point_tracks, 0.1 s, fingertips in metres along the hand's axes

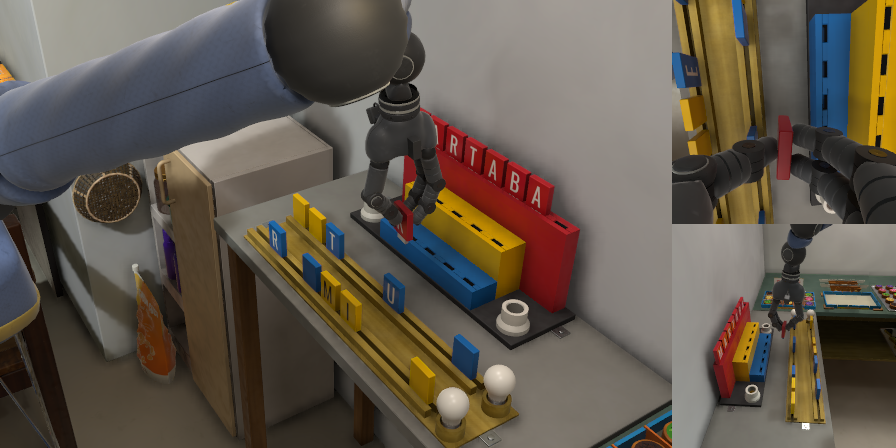R 107 -21 1278, 8 81 59, 90 -31 31, 7, tips 0 -15 176, 15 14 178, -15 14 178. Camera 841, 0 -84 -54
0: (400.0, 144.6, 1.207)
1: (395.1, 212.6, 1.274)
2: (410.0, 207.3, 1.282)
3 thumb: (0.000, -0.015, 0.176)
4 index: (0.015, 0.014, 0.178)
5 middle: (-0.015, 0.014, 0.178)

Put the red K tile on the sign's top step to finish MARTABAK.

0: (429.2, 134.3, 1.183)
1: (428.4, 202.5, 1.252)
2: (439.3, 197.9, 1.258)
3 thumb: (0.000, -0.007, 0.173)
4 index: (0.015, 0.008, 0.175)
5 middle: (-0.015, 0.008, 0.175)
